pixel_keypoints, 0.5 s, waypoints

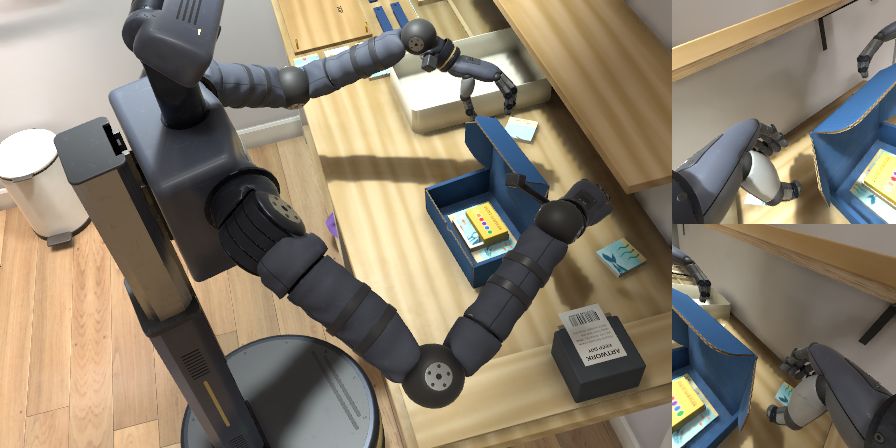R 429 -20 1356, 9 32 94, 71 -68 17, 54, tips 15 13 124, 21 81 125, 4 81 125, -13 82 122, -27 84 109. L 328 -237 1561, 32 82 47, -94 20 29, 53, tips 15 -13 124, 21 -81 125, 4 -81 125, -13 -82 122, -27 -84 109. Base. Camera 2030, -13 -65 -75

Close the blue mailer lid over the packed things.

R727434513700492512728449512t500500500i500500500m500500500r500500500l499500500 L640270485634356486672341485t500500500i500500500m500500500r500500500l500500500
